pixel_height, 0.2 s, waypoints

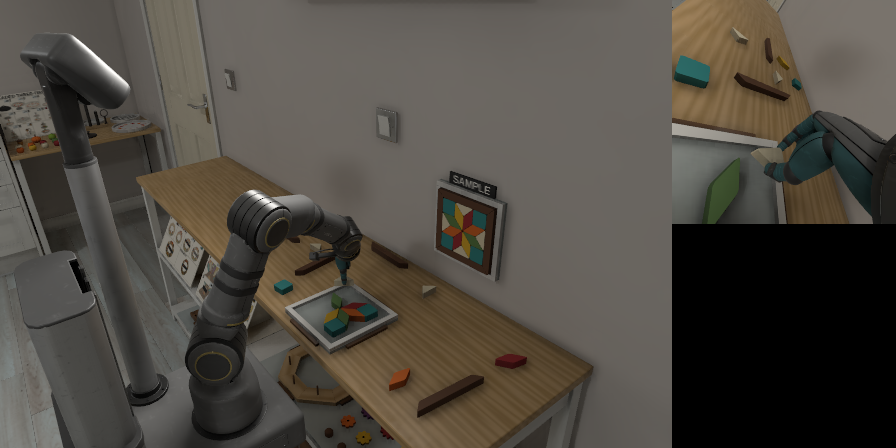R -13 699 1109, 1 100 3, 4 -3 100, 13, tips 13 20 105, 13 54 105, 5 37 56. Base. Camera 764, -2 44 90, 100 5 0

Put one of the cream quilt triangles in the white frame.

R347285065501474501487t501507499i501493498m500500500 B500500500
